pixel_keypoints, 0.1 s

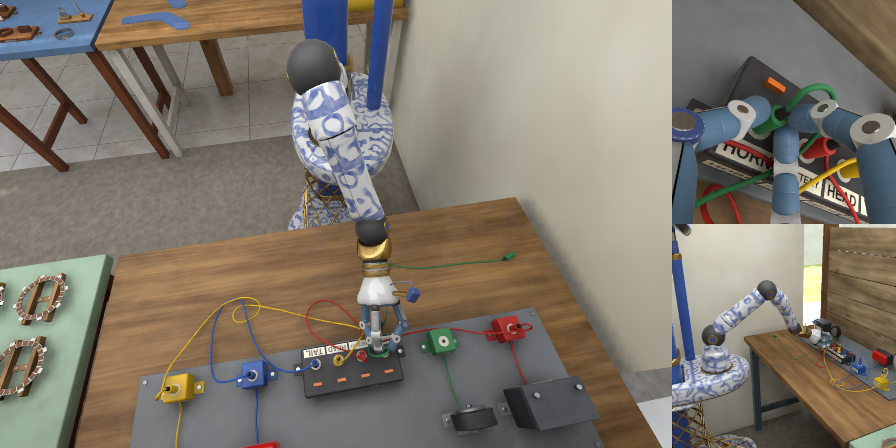R 98 258 640, 8 100 -6, -98 6 -20, 12, tips 0 -19 146, 9 7 144, -9 7 144. Base. Camera 764, -2 -52 -85

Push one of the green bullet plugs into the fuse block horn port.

R540589501556672504533677498t500495501i513505503m486505503 B500500500
